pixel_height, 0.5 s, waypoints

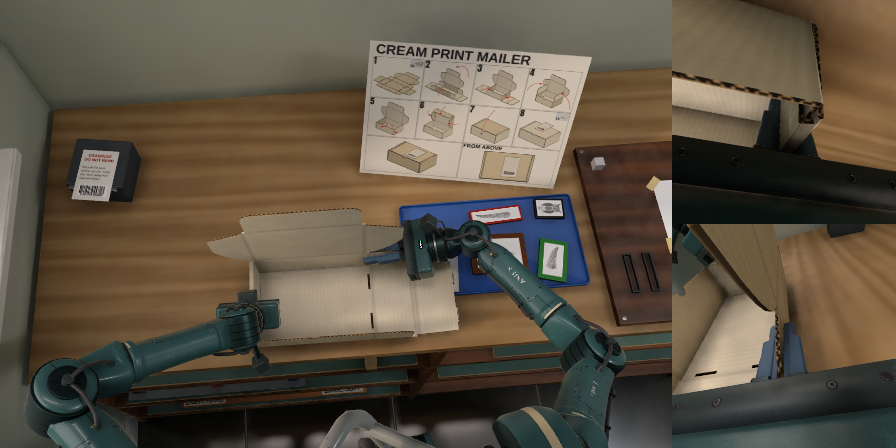R 67 1240 451, -96 26 -8, -8 -1 100, 2. L -158 1266 358, 0 90 43, -100 3 -7, 10. Base. Camera 1298, 0 92 39, 100 0 0

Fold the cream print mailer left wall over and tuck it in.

R369256058500499498498 L255309011498498501499 B500500500
